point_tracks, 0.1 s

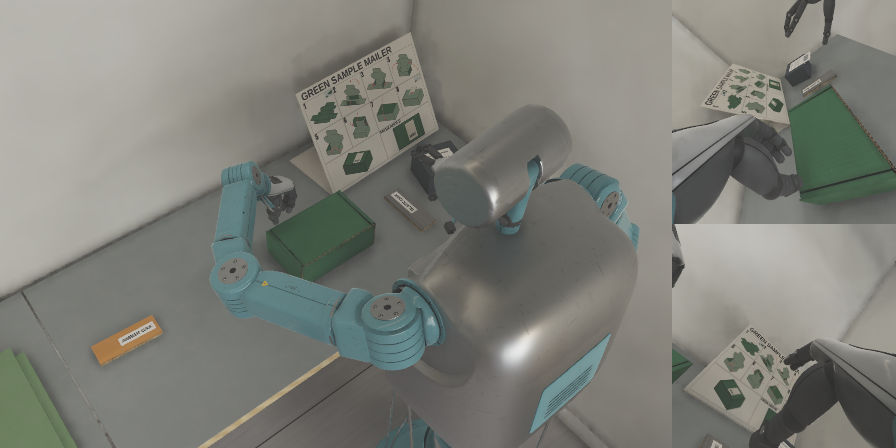R 215 -119 1668, -43 -3 90, -34 -92 -19, 96, tips 15 -12 123, 21 105 125, 4 107 125. L -129 -24 1618, -1 66 75, -53 64 -56, 30, tips 15 -25 124, 21 -69 125, 4 -69 126. Base. Camera 2181, 1 -66 -75
0: (451.7, 172.3, 1.559)
1: (430.7, 196.2, 1.679)
2: (415.4, 151.8, 1.657)
3: (0.015, -0.012, 0.123)
4: (0.021, 0.105, 0.125)
5: (0.004, 0.107, 0.125)
10: (277.8, 176.8, 1.528)
11: (274.2, 219.3, 1.604)
12: (286.3, 206.1, 1.632)
13: (0.015, -0.025, 0.124)
14: (0.021, -0.069, 0.125)
15: (0.004, -0.069, 0.126)
base: (0.000, 0.000, 0.000)

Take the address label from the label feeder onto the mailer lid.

0: (463.8, 169.1, 1.580)
1: (442.7, 192.4, 1.700)
2: (430.8, 147.5, 1.681)
4: (0.021, 0.107, 0.123)
10: (277.3, 176.7, 1.528)
11: (273.8, 219.3, 1.604)
12: (285.8, 206.1, 1.632)
13: (0.015, -0.024, 0.124)
